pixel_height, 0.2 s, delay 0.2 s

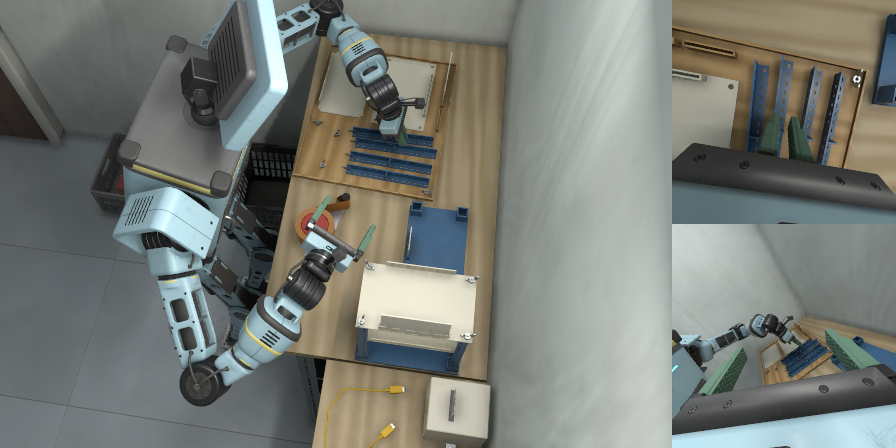R -1 1433 767, 46 7 88, 83 31 -46, 110. L 155 1705 1160, 32 94 -9, -26 -1 -97, 13. Base. Camera 1778, -2 89 46, 100 2 0

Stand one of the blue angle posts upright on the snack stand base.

R348215345 L401135072500494501500 B500500500
